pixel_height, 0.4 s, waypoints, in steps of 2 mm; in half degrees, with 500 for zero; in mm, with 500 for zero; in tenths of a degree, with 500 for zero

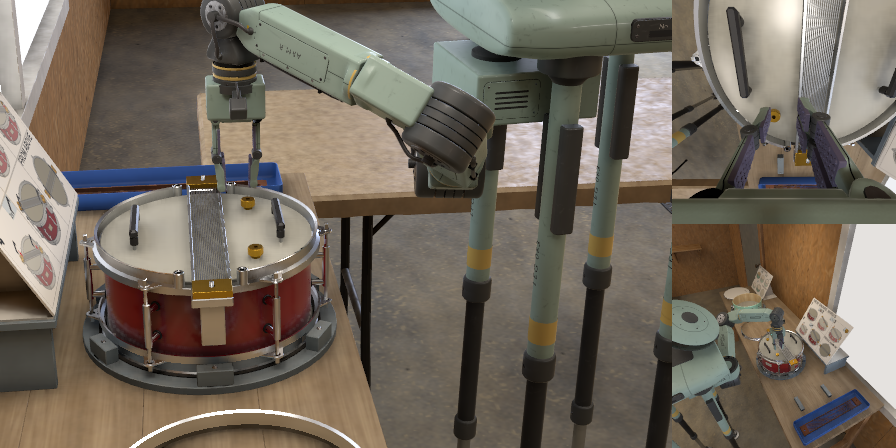R -143 618 1554, -1 100 -1, -99 -1 -14, 33. Base. Camera 1658, 0 41 91, 100 -1 0

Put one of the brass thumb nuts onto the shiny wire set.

R246176513501500500500 B500500500
